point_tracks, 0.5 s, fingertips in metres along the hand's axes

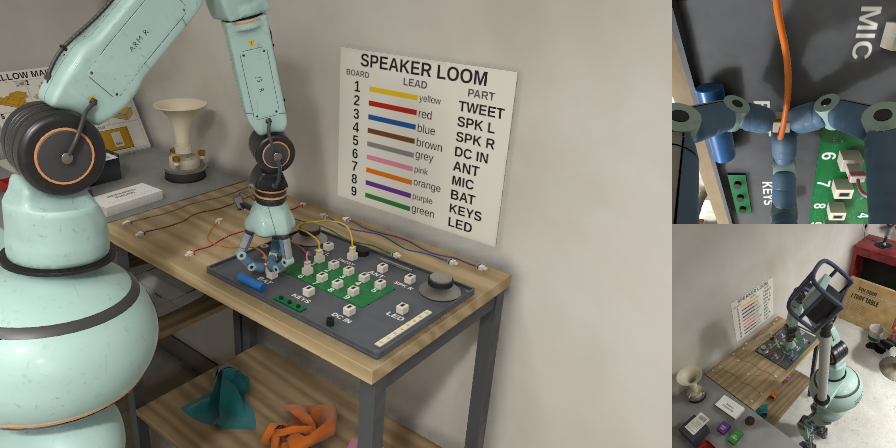R -131 90 1266, -6 90 42, 95 -8 31, 7, tips 0 -15 133, 12 5 132, -5 3 129. Base. Camera 603, 2 -92 -39
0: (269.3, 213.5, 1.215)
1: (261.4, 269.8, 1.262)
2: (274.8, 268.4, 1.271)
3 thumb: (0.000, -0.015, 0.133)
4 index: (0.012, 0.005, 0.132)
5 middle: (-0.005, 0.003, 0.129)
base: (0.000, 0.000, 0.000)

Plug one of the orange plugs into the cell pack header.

0: (265.7, 210.6, 1.221)
1: (265.8, 269.5, 1.259)
2: (275.8, 267.7, 1.265)
3 thumb: (0.001, -0.005, 0.126)
4 index: (-0.002, -0.004, 0.119)
5 middle: (-0.002, 0.001, 0.125)
